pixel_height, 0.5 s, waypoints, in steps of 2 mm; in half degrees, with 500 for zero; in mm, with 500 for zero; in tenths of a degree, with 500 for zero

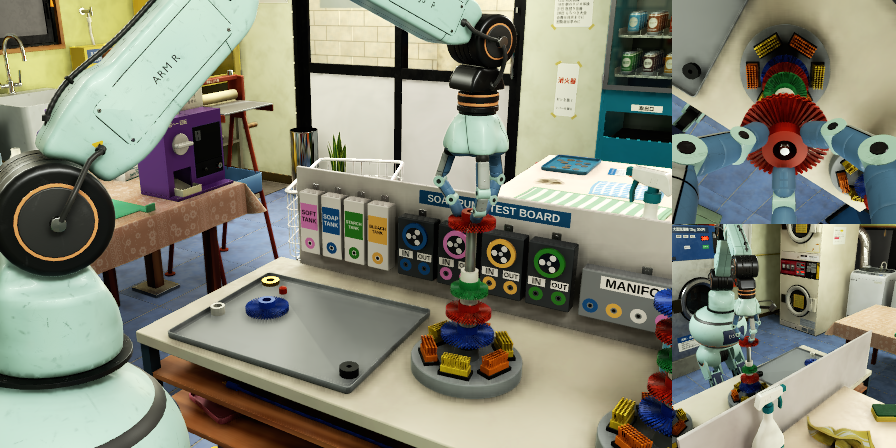R 202 328 1008, -1 100 0, 90 1 -43, 27, tips 0 -21 146, 19 11 146, -19 11 146. Base. Camera 1359, -1 33 95, 100 2 0

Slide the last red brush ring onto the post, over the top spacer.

R471221505500499500485t500506497i491495496m509496496 B500500500
